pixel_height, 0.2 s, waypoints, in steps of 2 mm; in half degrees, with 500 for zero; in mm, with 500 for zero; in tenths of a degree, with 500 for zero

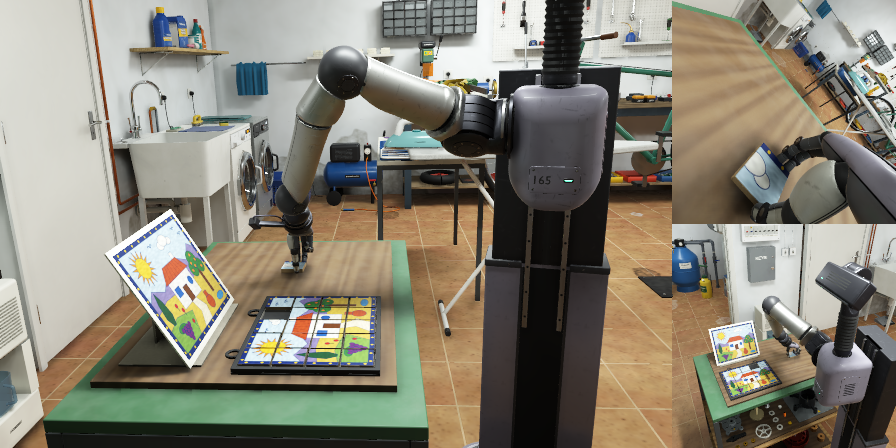R -100 435 1223, 0 100 0, 11 0 99, 46, tips 13 10 105, 20 68 105, 6 69 105, -8 34 51. Base. Camera 1266, -1 27 96, 100 4 0

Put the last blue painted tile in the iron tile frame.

R296257426499487498485t501512499i500494500m500495499r500500499 B500500500
